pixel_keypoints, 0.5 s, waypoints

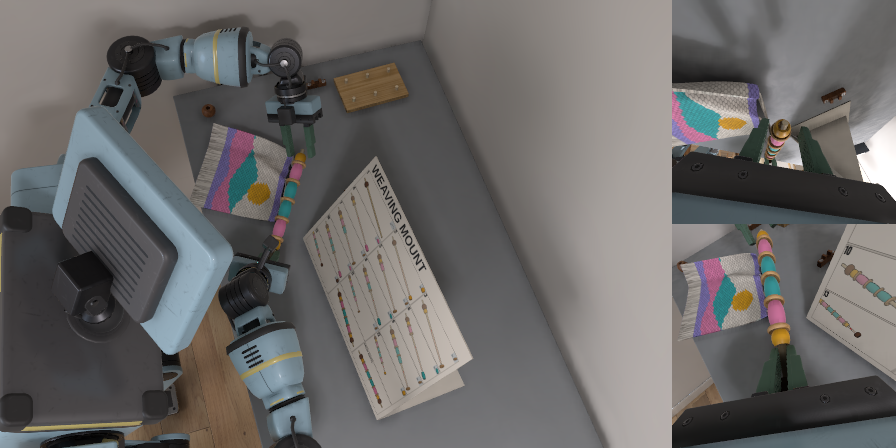R -136 67 1506, 16 -31 94, 97 23 -8, 10. L -78 -161 1581, 13 88 45, 90 9 -42, 41. Base. Camera 1440, 3 -43 -90

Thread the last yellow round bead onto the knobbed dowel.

R420578500430545500439548500 L454287485474367486450366486 B500500500
